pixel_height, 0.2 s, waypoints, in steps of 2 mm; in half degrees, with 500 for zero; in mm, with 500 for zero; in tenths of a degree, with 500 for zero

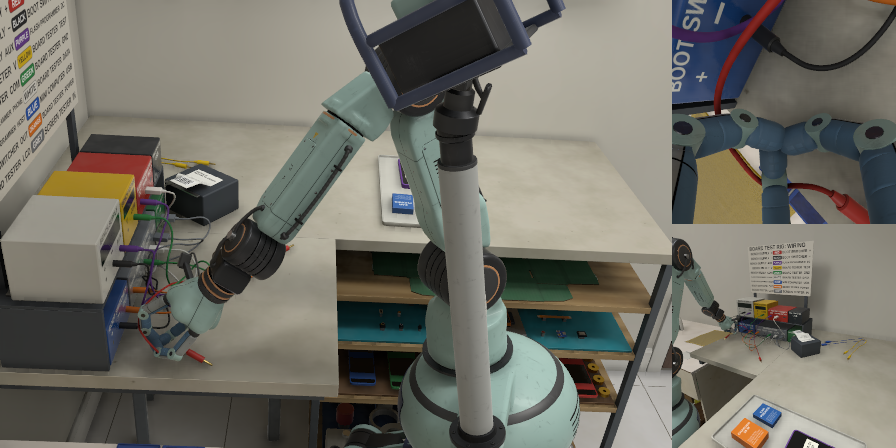R -247 805 952, -64 77 0, 77 64 -1, 0, tips 0 -7 131, 2 3 131, -9 -3 132. Base. Camera 1683, 3 51 86, 100 -6 0

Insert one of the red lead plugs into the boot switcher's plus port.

R159335447t500506496i492494491m516499491 B500500500
